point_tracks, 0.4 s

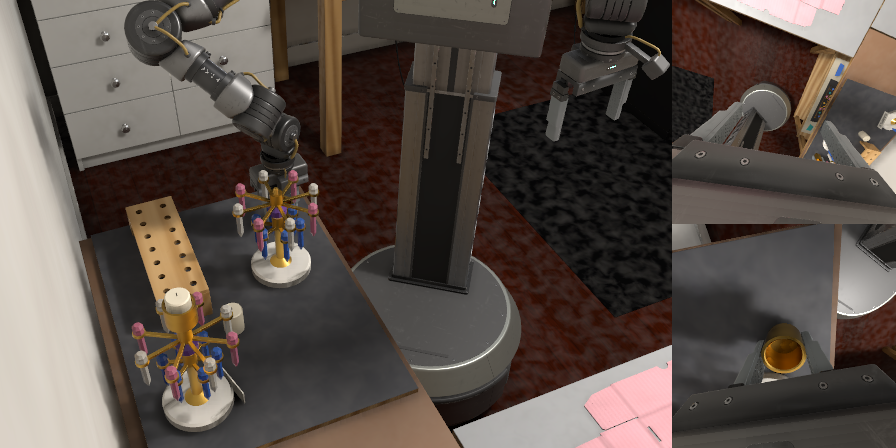R -116 -29 1625, 0 74 67, 89 -31 34, 48. L 383 -159 1179, 0 74 67, -88 32 -34, 110. Base. Camera 1116, 0 -74 -67
0: (277.3, 164.5, 1.544)
1: (265.7, 214.1, 1.613)
2: (294.8, 204.4, 1.636)
10: (601.2, 50.2, 1.098)
11: (550.0, 131.2, 1.156)
12: (615.1, 108.5, 1.201)
base: (0.000, 0.000, 0.000)

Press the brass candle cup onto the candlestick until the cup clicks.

0: (268.8, 138.7, 1.502)
1: (259.4, 190.2, 1.573)
2: (285.1, 181.7, 1.593)
